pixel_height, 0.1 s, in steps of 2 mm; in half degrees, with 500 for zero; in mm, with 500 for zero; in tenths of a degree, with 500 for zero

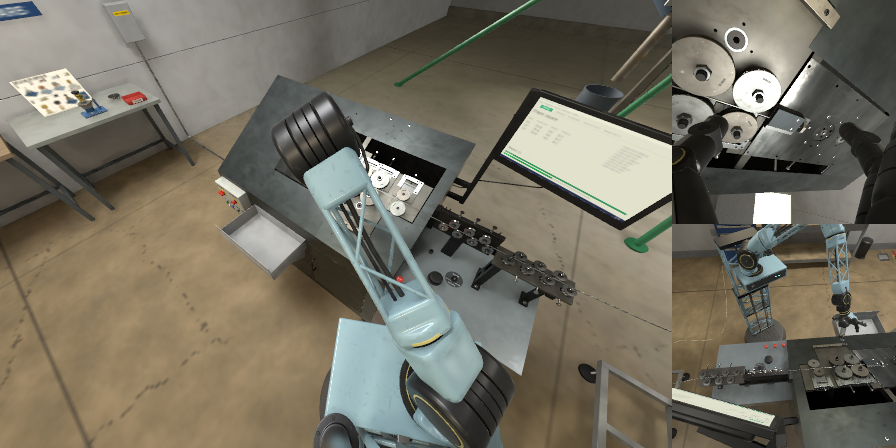R 42 759 823, 1 77 64, -100 -1 2, 126, tips 0 -75 176, 30 122 159, 0 74 178, -30 124 157. Base. Camera 1940, 0 79 61, 100 0 0

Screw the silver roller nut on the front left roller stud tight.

R343184592505498504520t500488500i500504497m500511499r500500500
